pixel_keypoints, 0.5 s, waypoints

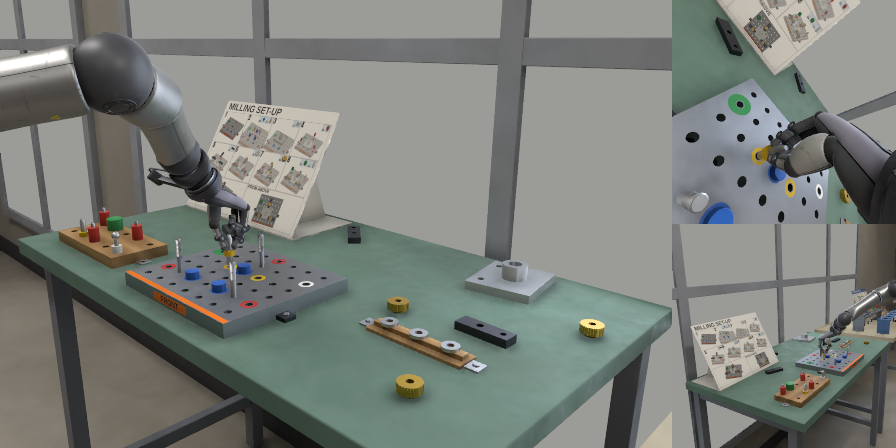R -192 33 1132, 0 96 28, 71 -20 68, 4, tips 13 30 104, 20 48 105, 5 46 105, -9 35 48. Base. Camera 421, 0 -96 -28

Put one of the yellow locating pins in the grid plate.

R391439503390537505398534501t501509497i498493498m500497499r500501499 B500500500
